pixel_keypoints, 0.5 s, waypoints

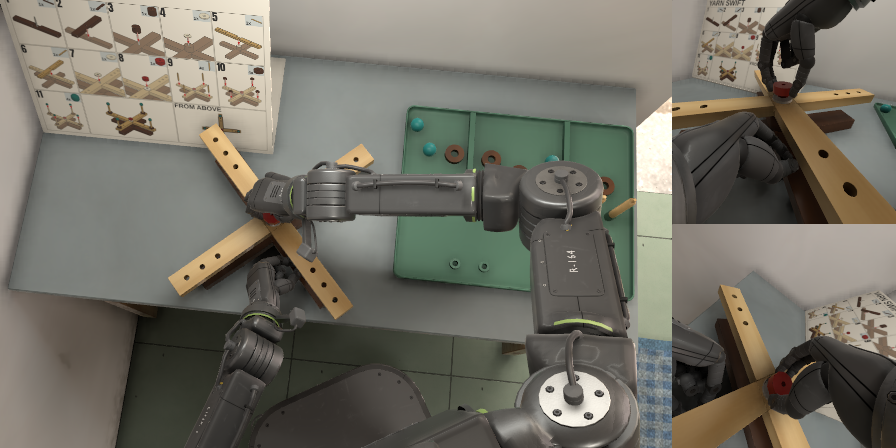R -103 -14 1069, -1 26 97, -94 -34 8, 23, tips 11 22 104, 20 57 105, 5 58 105, -8 35 48, -18 34 43. L -70 73 1113, 57 -22 79, 58 79 -20, 0, tips 15 -33 104, 14 -44 104, 6 -37 61, -8 -34 55, -18 -33 49. Base. Camera 1130, 0 -25 -97

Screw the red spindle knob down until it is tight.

R430454499439495499433472501t504520494i499490497m501488496r499500500l500500500 L410596503461571503454557503t497501500i499498501m500500500r500500500l500500500 B500500500
